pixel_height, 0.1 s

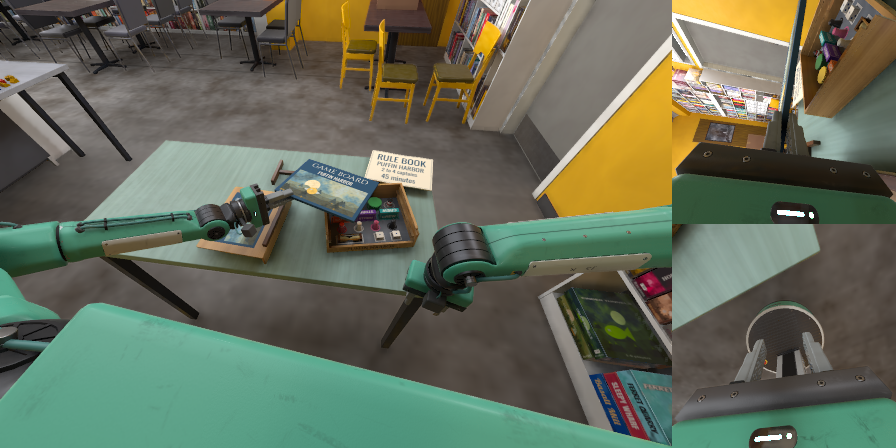R 188 517 192, 1 100 0, 92 0 -39, 50. L -134 485 491, 83 9 54, -5 100 -8, 8. Base. Camera 640, 0 78 62, 100 0 0

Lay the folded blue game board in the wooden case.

R422303123 L295198153501492498493 B500500500
